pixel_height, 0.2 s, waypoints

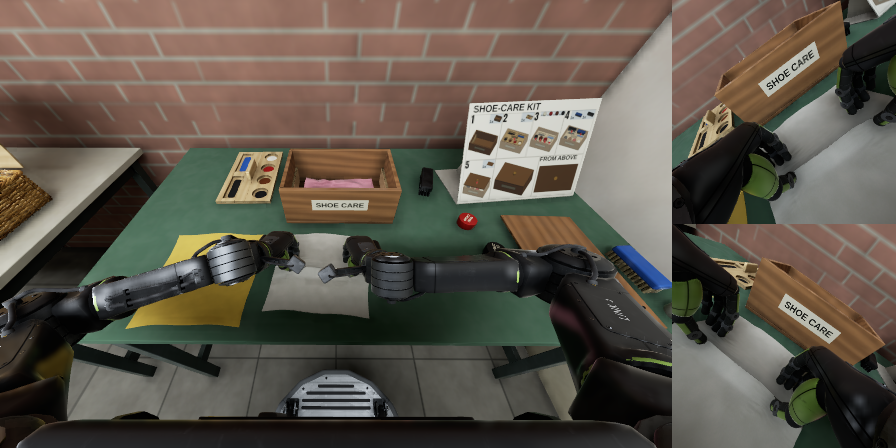R 34 504 300, -15 98 11, -11 -13 98, 22, tips 15 27 125, 21 63 125, 4 63 125, -13 64 122, -28 66 109. L -114 505 311, 14 99 6, -16 9 -98, 16, tips 15 -32 124, 21 -63 125, 4 -64 125, -13 -64 122, -27 -66 109. Base. Head 0 49. Camera 526, 0 75 66, 100 0 0

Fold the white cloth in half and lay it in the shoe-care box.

R348264029497499499508t500497500i500506500m500506500r500506500l500506500 L291260026498500500511t500507500i500493500m500494500r500494500l500494500 B501500500
